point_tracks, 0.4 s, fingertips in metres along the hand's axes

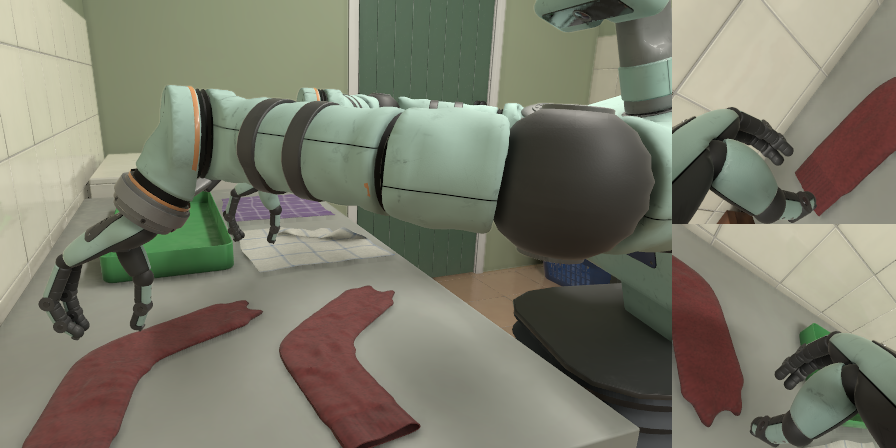R -123 16 744, -1 96 28, -98 -7 20, 40, tips 13 13 105, 18 66 105, 3 65 105. L -216 92 467, -1 96 28, 99 -3 14, 38, tips 13 -14 104, 18 -65 105, 4 -65 105. Base. Camera 346, 0 -96 -28
0: (250.7, 154.3, 0.710)
1: (272.3, 235.2, 0.737)
2: (235.0, 232.1, 0.750)
3 thumb: (0.013, 0.013, 0.105)
4 index: (0.018, 0.066, 0.105)
5 middle: (0.003, 0.065, 0.105)
10: (91.2, 196.7, 0.434)
11: (139.8, 318.2, 0.471)
12: (75.0, 322.1, 0.463)
13 thumb: (0.013, -0.014, 0.104)
14 index: (0.018, -0.065, 0.105)
15 middle: (0.004, -0.065, 0.105)
base: (0.000, 0.000, 0.000)

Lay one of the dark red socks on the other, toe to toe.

0: (245.8, 157.1, 0.698)
1: (267.4, 239.5, 0.725)
2: (229.5, 236.0, 0.738)
3 thumb: (0.013, 0.012, 0.105)
5 middle: (0.003, 0.066, 0.105)
10: (79.1, 205.3, 0.432)
11: (129.2, 326.9, 0.469)
12: (61.4, 330.9, 0.460)
13 thumb: (0.012, -0.013, 0.104)
14 index: (0.018, -0.066, 0.105)
